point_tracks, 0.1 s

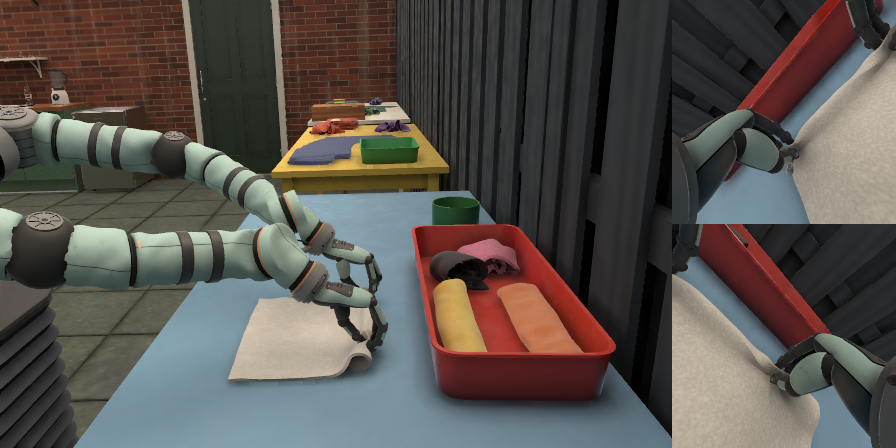R 46 179 818, 26 93 25, 96 -23 -17, 0, tips 15 36 103, 19 49 105, 3 49 105. L 52 128 986, 27 93 26, -96 23 17, 0, tips 17 -35 103, 21 -49 105, 3 -45 103. Base. Camera 425, -4 -96 -29
0: (344.4, 269.0, 0.787)
1: (358.5, 342.0, 0.819)
2: (371.4, 339.4, 0.816)
3: (0.015, 0.036, 0.103)
4: (0.019, 0.049, 0.105)
5: (0.003, 0.049, 0.105)
10: (346.4, 232.5, 0.955)
11: (358.1, 294.1, 0.987)
12: (368.7, 291.9, 0.984)
13: (0.017, -0.035, 0.103)
14: (0.021, -0.049, 0.105)
15: (0.003, -0.045, 0.103)
base: (0.000, 0.000, 0.000)

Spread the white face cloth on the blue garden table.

0: (344.9, 270.1, 0.788)
1: (356.5, 343.3, 0.821)
2: (370.2, 341.0, 0.817)
3: (0.013, 0.032, 0.103)
4: (0.018, 0.049, 0.104)
5: (0.003, 0.050, 0.105)
10: (346.7, 233.1, 0.955)
11: (356.4, 294.9, 0.989)
12: (368.2, 292.6, 0.985)
13: (0.013, -0.031, 0.104)
14: (0.018, -0.049, 0.104)
15: (0.004, -0.050, 0.105)
